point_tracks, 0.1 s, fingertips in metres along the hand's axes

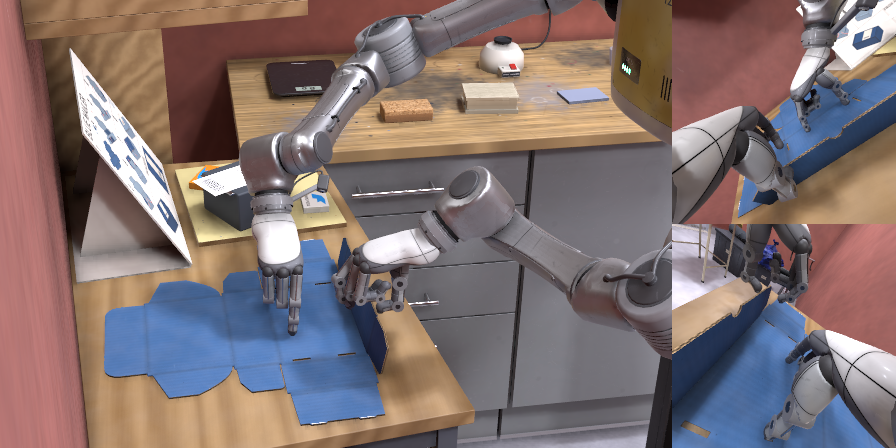R -74 130 1651, 0 88 47, 14 46 -87, 66, tips 10 -5 134, 16 106 135, 7 47 80, -11 44 71. L 45 124 1550, -23 88 42, 96 13 26, 17, tips 16 -29 123, 17 -77 123, 7 -47 80, -11 -43 72. Base. Camera 911, -1 -88 -47
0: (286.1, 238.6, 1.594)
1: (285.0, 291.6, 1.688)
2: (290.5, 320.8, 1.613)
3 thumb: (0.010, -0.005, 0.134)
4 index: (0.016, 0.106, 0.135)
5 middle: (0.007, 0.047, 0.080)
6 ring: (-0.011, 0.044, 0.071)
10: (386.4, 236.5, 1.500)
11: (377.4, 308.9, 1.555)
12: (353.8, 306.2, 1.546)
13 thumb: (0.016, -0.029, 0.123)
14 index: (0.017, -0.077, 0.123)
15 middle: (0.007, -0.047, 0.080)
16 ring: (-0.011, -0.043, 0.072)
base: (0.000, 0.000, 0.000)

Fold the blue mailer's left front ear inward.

0: (287.5, 251.8, 1.603)
1: (287.3, 304.5, 1.693)
2: (291.9, 329.9, 1.633)
3 thumb: (0.012, 0.005, 0.135)
4 index: (0.018, 0.101, 0.137)
5 middle: (0.007, 0.047, 0.081)
6 ring: (-0.011, 0.043, 0.072)
10: (401.8, 235.2, 1.485)
11: (394.5, 307.6, 1.543)
12: (367.2, 304.8, 1.533)
13 thumb: (0.015, -0.023, 0.122)
14 index: (0.017, -0.079, 0.123)
15 middle: (0.007, -0.047, 0.081)
16 ring: (-0.010, -0.043, 0.072)
